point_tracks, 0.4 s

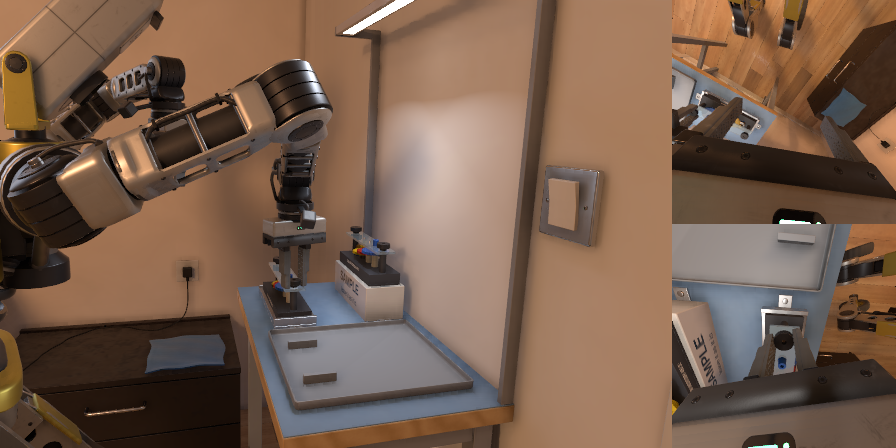R -80 108 943, -3 98 18, -83 8 -55, 25. L -344 -95 1020, -3 98 18, -59 -17 79, 110. Base. Camera 1168, 3 -98 -18
0: (294.0, 217.4, 0.922)
1: (303.2, 277.8, 0.956)
2: (282.5, 281.0, 0.931)
10: (166.6, 117.4, 0.998)
11: (158.5, 174.1, 1.071)
12: (179.3, 179.9, 0.969)
base: (0.000, 0.000, 0.000)

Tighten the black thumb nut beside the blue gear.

0: (294.0, 217.4, 0.922)
1: (297.9, 278.8, 0.948)
2: (288.1, 279.9, 0.939)
